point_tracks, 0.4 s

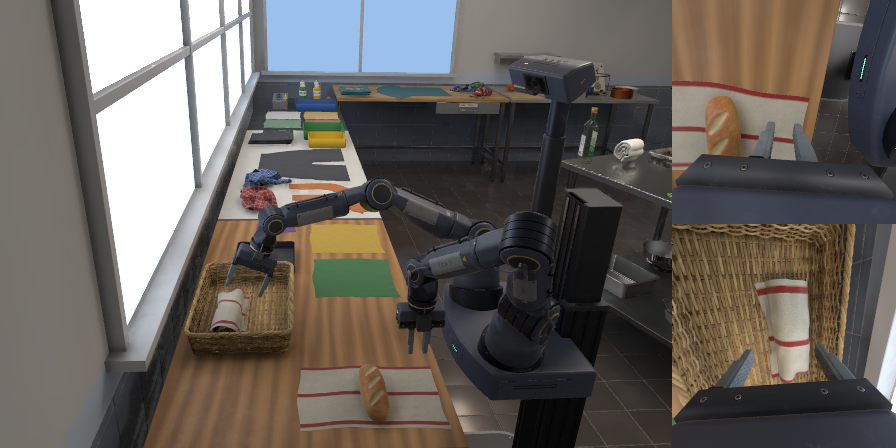R -263 181 1600, -39 86 33, -92 -34 -22, 88. L 203 309 1383, -2 92 40, 100 -1 8, 26. Base. Camera 905, 2 -92 -39
0: (258.3, 250.9, 1.560)
1: (261.6, 291.6, 1.612)
2: (226.1, 280.0, 1.589)
10: (420.3, 305.5, 1.335)
11: (425.5, 346.5, 1.385)
12: (407.4, 347.1, 1.381)
base: (0.000, 0.000, 0.000)

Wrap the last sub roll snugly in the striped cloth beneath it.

0: (264.9, 242.0, 1.543)
1: (271.0, 282.9, 1.594)
2: (236.4, 274.4, 1.576)
10: (420.4, 305.5, 1.335)
11: (425.6, 346.5, 1.385)
12: (407.5, 347.1, 1.381)
